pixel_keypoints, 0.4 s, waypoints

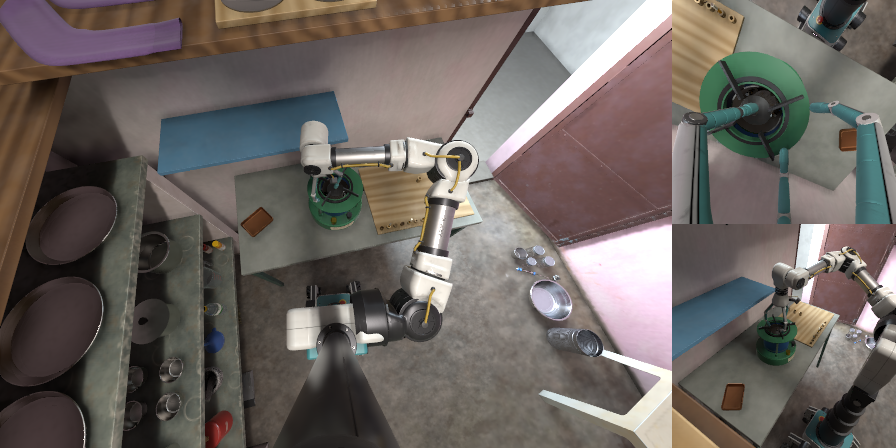R -53 -143 904, 3 32 95, -99 15 -2, 90, tips 0 -51 199, 45 25 199, -45 26 199. Base. Camera 1076, 0 -36 -93

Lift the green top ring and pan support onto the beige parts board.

R498406543512427540485438532i500500500m500500500 B500500500
